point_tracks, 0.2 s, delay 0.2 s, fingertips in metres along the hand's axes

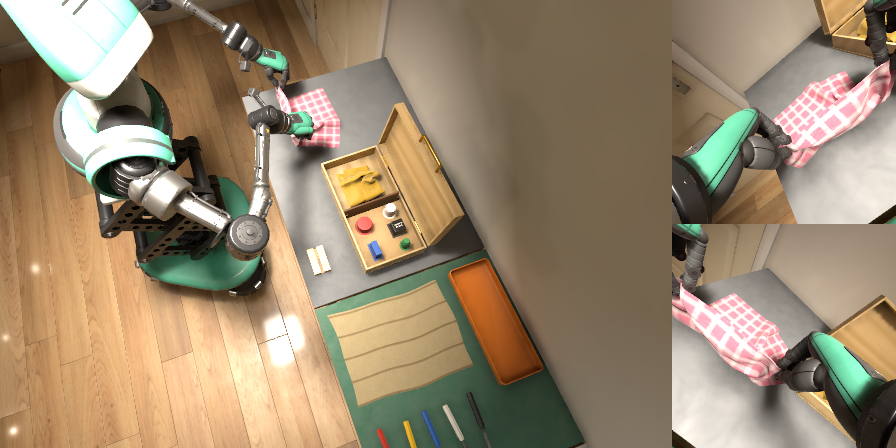R -113 -275 1332, -3 33 94, 85 -48 19, 0, tips 16 45 125, 25 51 126, 7 51 127, -10 43 56, -22 42 51. L -185 -452 1412, 1 48 88, -98 16 -7, 0, tips 15 -45 124, 24 -50 126, 6 -48 126, -10 -43 56, -22 -42 50. Base. Camera 1230, 0 -38 -93
0: (296.2, 111.7, 1.219)
1: (295.7, 135.4, 1.330)
2: (301.3, 132.5, 1.334)
3 thumb: (0.016, 0.045, 0.125)
4 index: (0.025, 0.051, 0.126)
5 middle: (0.007, 0.051, 0.127)
6 ring: (-0.010, 0.043, 0.056)
7 little: (-0.022, 0.042, 0.051)
10: (273.5, 54.9, 1.307)
11: (275.6, 85.4, 1.412)
12: (281.6, 84.5, 1.413)
13 thumb: (0.015, -0.045, 0.124)
14 index: (0.024, -0.050, 0.126)
15 middle: (0.006, -0.048, 0.126)
16 ring: (-0.010, -0.043, 0.056)
17 little: (-0.022, -0.042, 0.050)
base: (0.000, 0.000, 0.000)

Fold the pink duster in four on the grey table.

0: (306.5, 107.7, 1.220)
1: (305.2, 131.7, 1.332)
2: (310.8, 128.8, 1.335)
3 thumb: (0.020, 0.079, 0.105)
4 index: (0.018, 0.032, 0.117)
5 middle: (0.004, 0.032, 0.114)
7 little: (-0.021, 0.041, 0.052)
10: (280.5, 52.0, 1.307)
11: (282.1, 82.7, 1.412)
12: (288.2, 81.8, 1.413)
13 thumb: (0.020, -0.076, 0.105)
14 index: (0.018, -0.032, 0.117)
15 middle: (0.003, -0.031, 0.114)
16 ring: (-0.010, -0.044, 0.056)
17 little: (-0.021, -0.041, 0.051)
